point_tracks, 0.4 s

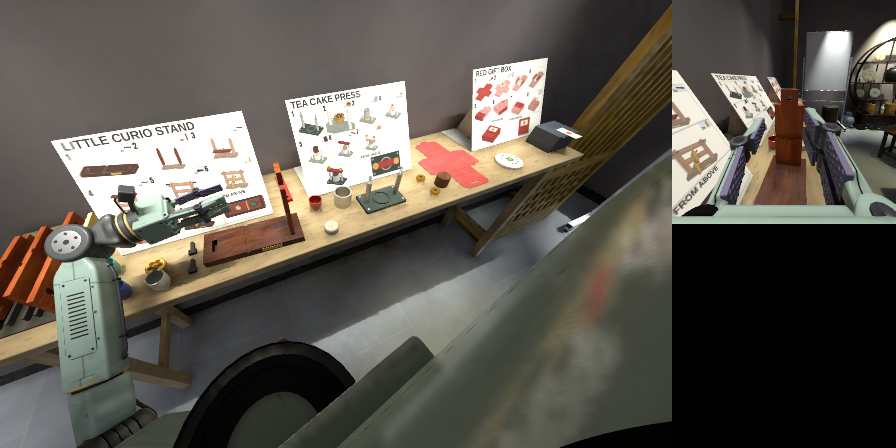R -264 -60 493, 87 -41 28, 49 66 -57, 49. Base. Camera 1328, 0 -65 -76
0: (155.2, 217.6, 0.459)
1: (212.1, 187.0, 0.513)
2: (218.0, 205.4, 0.474)
base: (0.000, 0.000, 0.000)

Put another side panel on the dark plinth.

0: (99.4, 244.3, 0.420)
1: (161.0, 203.2, 0.474)
2: (167.5, 216.0, 0.448)
